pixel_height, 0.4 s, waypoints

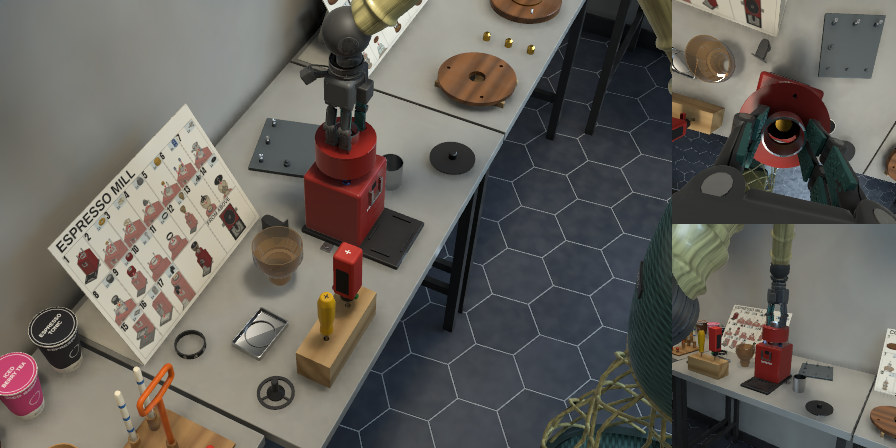R 13 1183 1274, 0 100 0, 45 0 89, 50. Base. Camera 1452, 0 75 66, 100 0 0

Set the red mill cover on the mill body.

R345133259500500500492 B500500500
